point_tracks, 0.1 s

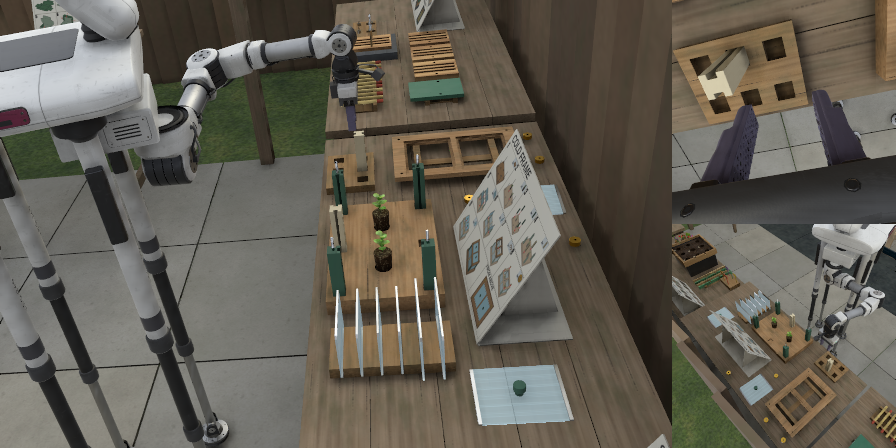R 43 -272 1891, 13 82 56, -2 57 -82, 44. Base. Camera 1058, -11 -82 -56
0: (345.9, 78.3, 1.823)
1: (351.3, 115.1, 1.917)
2: (351.2, 126.0, 1.865)
base: (0.000, 0.000, 0.000)

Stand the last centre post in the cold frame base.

0: (349.0, 74.1, 1.866)
1: (354.3, 110.1, 1.960)
2: (354.2, 120.7, 1.908)
